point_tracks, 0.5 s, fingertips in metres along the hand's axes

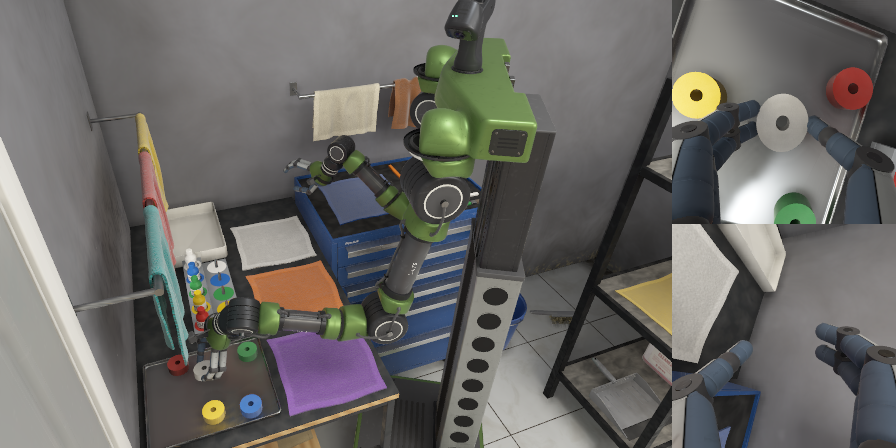R -151 -159 1739, -86 10 50, -34 -84 -42, 60, tips 0 -39 146, 12 38 147, -12 38 147. L -339 368 1275, -38 85 36, -55 -52 66, 43, tips 0 29 145, 12 -30 146, -12 -31 147. Base. Camera 1104, 0 -82 -58
0: (321.0, 172.4, 1.679)
1: (296.4, 187.6, 1.755)
2: (287.8, 167.6, 1.722)
3 thumb: (0.000, -0.039, 0.146)
4 index: (0.012, 0.038, 0.147)
5 middle: (-0.012, 0.038, 0.147)
10: (217.5, 329.7, 1.232)
11: (199.3, 357.4, 1.295)
12: (208.4, 374.5, 1.254)
13 thumb: (0.000, 0.029, 0.145)
14 index: (0.012, -0.030, 0.146)
15 middle: (-0.012, -0.031, 0.147)
base: (0.000, 0.000, 0.000)

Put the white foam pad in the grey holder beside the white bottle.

0: (320.9, 172.4, 1.679)
1: (296.3, 187.6, 1.755)
2: (287.7, 167.7, 1.722)
10: (242.5, 307.8, 1.270)
11: (227.1, 329.6, 1.352)
12: (227.7, 347.1, 1.305)
13 thumb: (0.000, 0.027, 0.145)
14 index: (0.012, -0.029, 0.146)
15 middle: (-0.012, -0.030, 0.147)
